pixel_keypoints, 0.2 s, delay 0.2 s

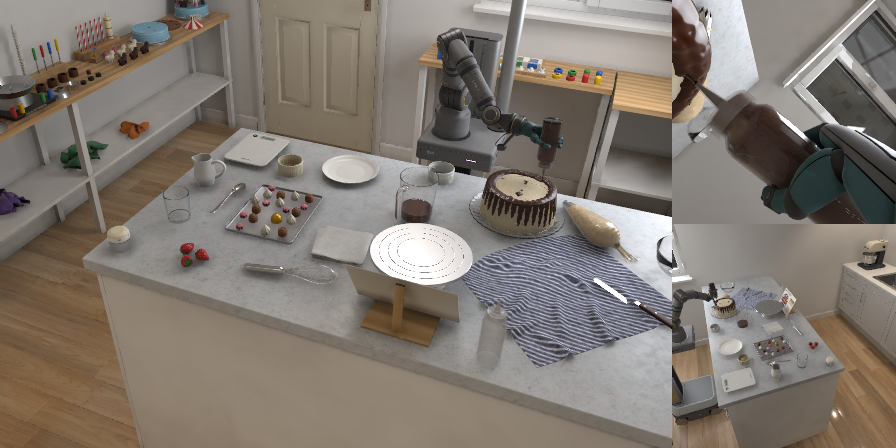R 655 -236 1967, 28 58 -76, 96 -15 24, 23, tips 13 22 103, 18 61 103, 3 54 104. Base. Camera 1162, 1 -82 -57

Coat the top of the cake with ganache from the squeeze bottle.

R696356496712385497721384495t503528489i499484497m500492497 B500500500
